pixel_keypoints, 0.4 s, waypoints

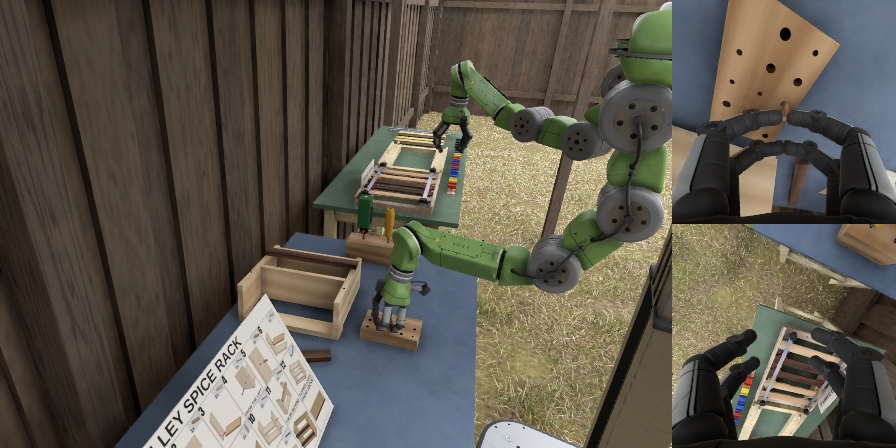R 406 -272 1617, -7 88 47, -99 -1 -12, 60, tips 19 -38 146, 18 38 147, -18 38 146, -18 -38 147. L 120 263 1166, -23 89 39, 14 43 -89, 3, tips 19 9 131, 18 -9 131, -18 -6 129, -18 6 129. Base. Camera 790, 3 -90 -43

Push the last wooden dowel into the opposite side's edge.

R618335500622386500602384500t500500500i500500500m500500500r500500500 L559587496546648499545643493t500496498i500506496m500504498r500496498 B500500500
